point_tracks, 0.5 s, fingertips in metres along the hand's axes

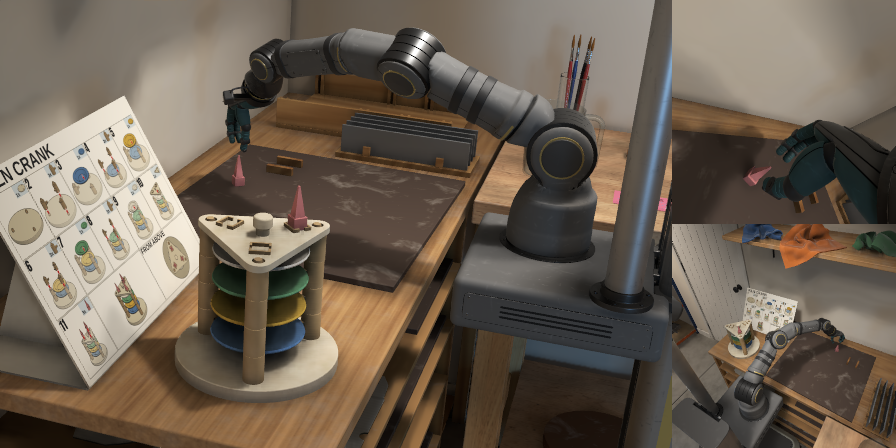R -184 -157 1964, -8 90 42, -43 -41 80, 32, tips 13 17 104, 18 62 105, 4 62 105. Base. Camera 1589, 6 -92 -39
0: (240.9, 79.8, 1.913)
1: (243.2, 145.4, 1.943)
2: (233.3, 135.8, 1.985)
3 thumb: (0.013, 0.017, 0.104)
4 index: (0.018, 0.062, 0.105)
5 middle: (0.004, 0.062, 0.105)
base: (0.000, 0.000, 0.000)

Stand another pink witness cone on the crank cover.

0: (239.8, 80.7, 1.924)
1: (241.5, 145.8, 1.954)
2: (233.4, 136.0, 1.997)
